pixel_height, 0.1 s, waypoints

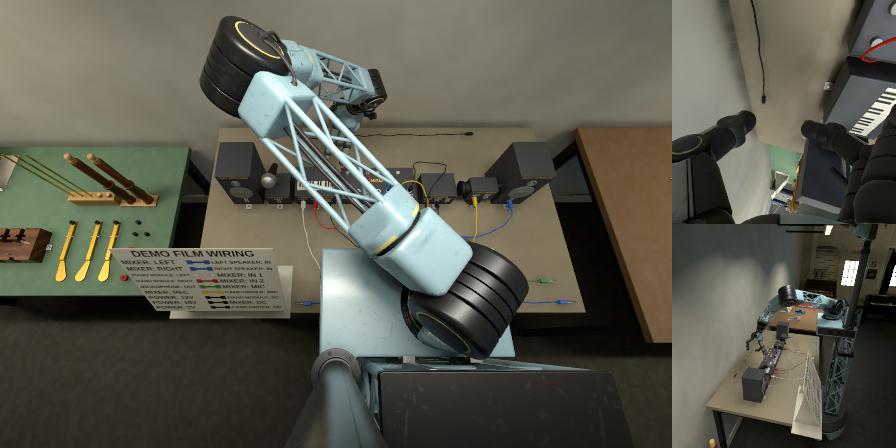R -11 908 725, -39 90 22, 1 24 -97, 53, tips 0 -47 173, 30 124 158, 0 30 160, -30 121 160. Base. Head 0 69. Camera 1105, 0 93 36, 100 0 0

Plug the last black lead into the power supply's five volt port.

R321127175505513509482t500514485i500501499m500495500r500504496 B500500501 E501495
